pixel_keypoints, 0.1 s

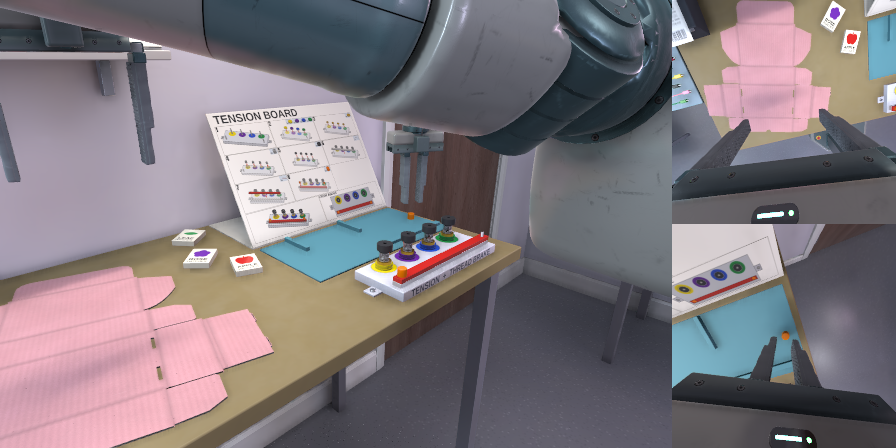R 190 -66 1096, 0 94 34, 96 -10 25, 27. L -292 -73 508, 0 94 35, 80 -21 56, 128. Base. Camera 380, 0 -94 -35

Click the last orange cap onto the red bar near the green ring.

R577398511566470511583467512 L227240500315393500172418500 B500500500
